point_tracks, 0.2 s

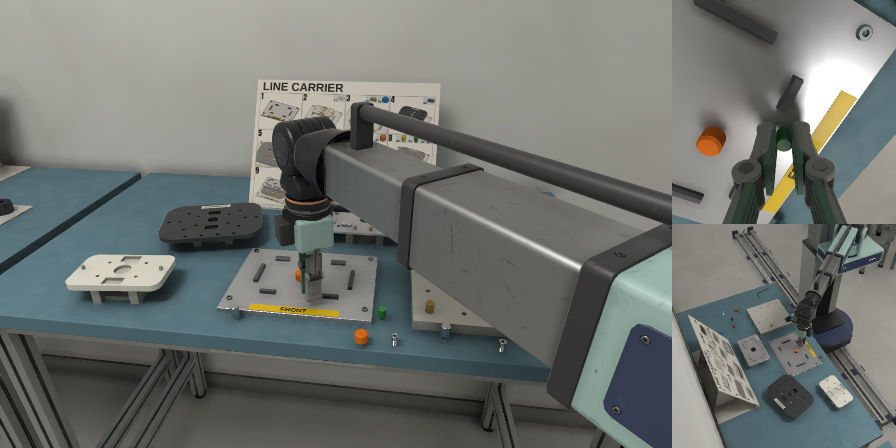R -39 99 669, 0 89 46, 36 43 -83, 10. Base. Camera 1279, 0 -89 -46
0: (307.5, 217.5, 0.613)
1: (307.1, 281.0, 0.681)
2: (313.2, 291.7, 0.656)
base: (0.000, 0.000, 0.000)

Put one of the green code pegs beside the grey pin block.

0: (311.7, 206.6, 0.606)
1: (311.8, 273.6, 0.670)
2: (316.0, 280.5, 0.653)
